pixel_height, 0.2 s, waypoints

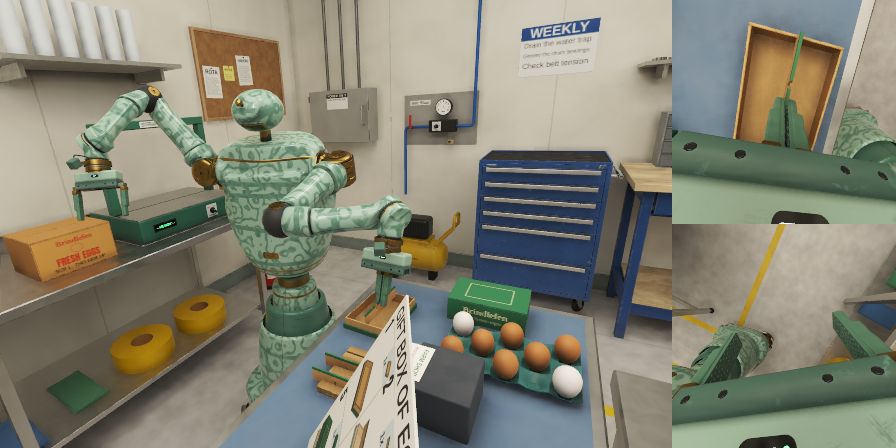R -686 255 998, 6 94 -33, -99 1 -14, 110. L 83 454 777, -17 95 -25, -82 0 57, 2. Base. Camera 501, -2 31 95, 100 6 0

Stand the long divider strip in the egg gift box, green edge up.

R102213246 L380301041498500501498 B500500500
